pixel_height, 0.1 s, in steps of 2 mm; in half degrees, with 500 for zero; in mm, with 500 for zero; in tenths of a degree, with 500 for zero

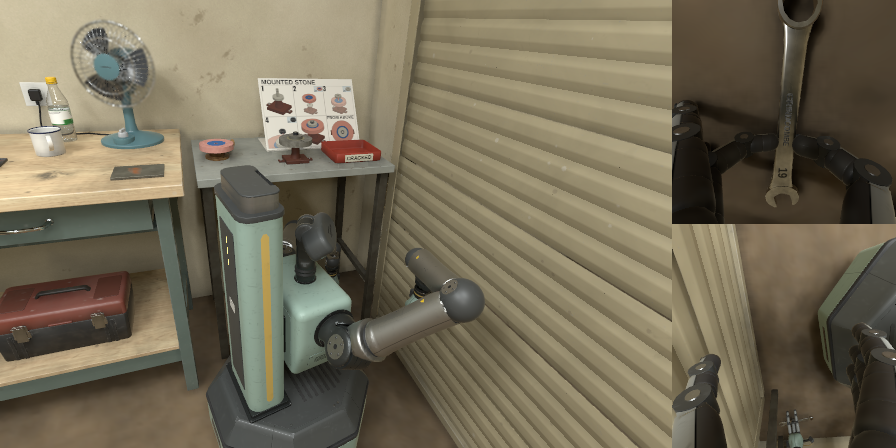R 319 900 973, -1 100 -1, -93 -1 -36, 126, tips 0 -75 145, 23 74 147, 0 74 147, -23 74 147. L 39 1314 1652, -1 100 0, -53 0 85, 12, tips 0 17 130, 23 -89 140, 0 -13 131, -23 -82 143. Base. Camera 1326, 3 46 89, 100 -6 0

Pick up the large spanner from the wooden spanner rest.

R414329213r500500500 L329295007500500500488t500489493i500500500m500517490r500503501 B500500500
